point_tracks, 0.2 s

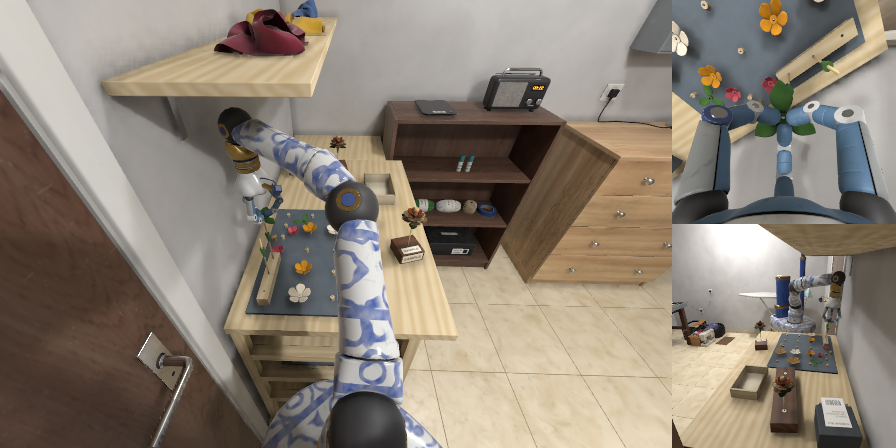R -200 -18 748, 7 78 62, -92 29 -27, 9, tips 0 -13 132, 10 6 131, -10 7 132. Base. Camera 1504, 0 -76 -65
0: (250.8, 177.9, 0.673)
1: (267.2, 215.0, 0.752)
2: (256.8, 218.0, 0.744)
3: (0.000, -0.013, 0.132)
4: (0.010, 0.006, 0.131)
5: (-0.010, 0.007, 0.132)
base: (0.000, 0.000, 0.000)

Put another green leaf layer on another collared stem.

0: (251.3, 181.2, 0.668)
1: (267.0, 219.0, 0.744)
2: (259.7, 221.2, 0.739)
3: (0.000, -0.011, 0.131)
4: (0.008, 0.005, 0.130)
5: (-0.007, 0.004, 0.129)
